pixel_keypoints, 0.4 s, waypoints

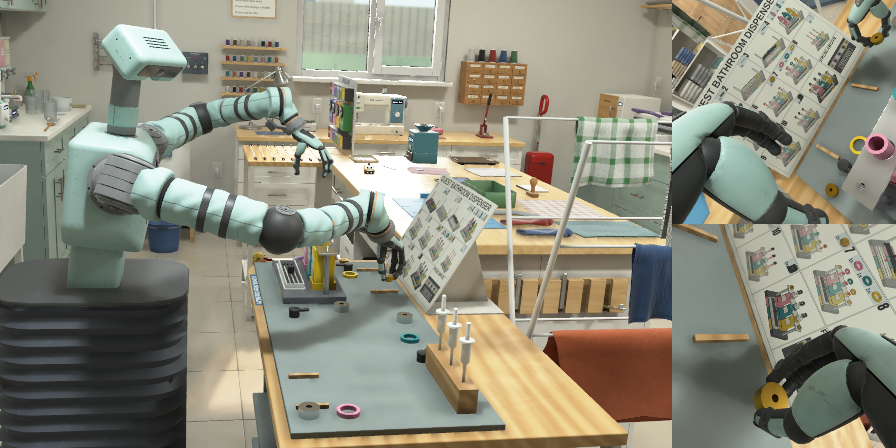R 125 119 1823, -5 97 24, 70 -14 70, 19, tips 13 22 104, 20 54 106, 5 53 105. L -65 -136 2042, -4 97 24, -98 -8 16, 61, tips 13 -3 105, 20 -76 106, 6 -76 105. Base. Camera 631, 5 -97 -24

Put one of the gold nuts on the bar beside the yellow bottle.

R519455492512531494517528491t501516495i499492498m500492496 L476353500459420500490423500t500500500i500499500m500500500
